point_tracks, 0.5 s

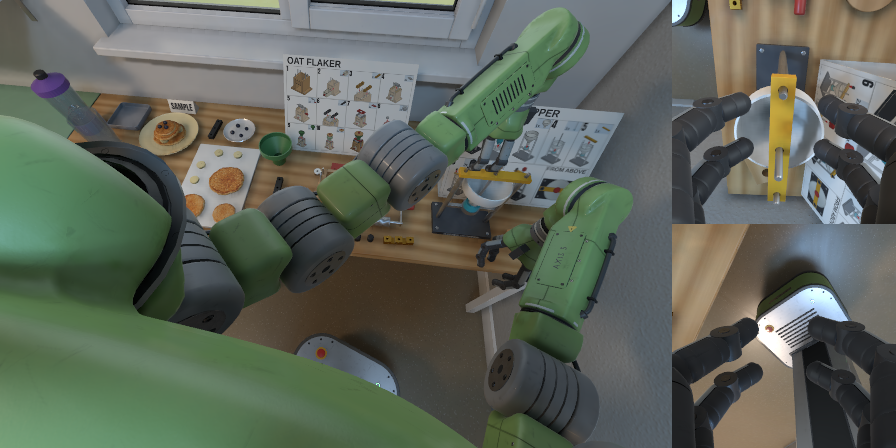R 371 105 681, -18 54 82, 46 78 -41, 33, tips 19 -25 147, 18 25 147, -18 24 147, -18 -25 147. L 330 -157 670, 1 46 89, 9 -88 46, 45, tips 18 31 146, 18 -31 147, -18 -31 146, -18 31 146. Base. Head 27 62. Camera 1566, 0 -47 -88
0: (531.8, 243.3, 0.582)
1: (486.2, 258.7, 0.692)
2: (501.9, 278.0, 0.670)
3: (0.019, -0.025, 0.147)
4: (0.018, 0.025, 0.147)
5: (-0.018, 0.024, 0.147)
6: (-0.018, -0.025, 0.147)
10: (505.4, 112.8, 0.564)
11: (477.1, 143.6, 0.685)
12: (480.9, 165.7, 0.655)
13: (0.018, 0.031, 0.146)
14: (0.018, -0.031, 0.147)
15: (-0.018, -0.031, 0.146)
16: (-0.018, 0.031, 0.146)
base: (0.000, 0.000, 0.000)
head: (0.475, 1.082)

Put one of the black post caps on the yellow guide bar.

0: (531.6, 243.2, 0.582)
1: (486.1, 258.6, 0.692)
2: (501.8, 278.0, 0.670)
4: (0.018, 0.024, 0.147)
5: (-0.018, 0.025, 0.147)
10: (466.1, 98.3, 0.536)
11: (439.2, 132.9, 0.658)
12: (456.1, 153.5, 0.630)
14: (0.018, -0.031, 0.146)
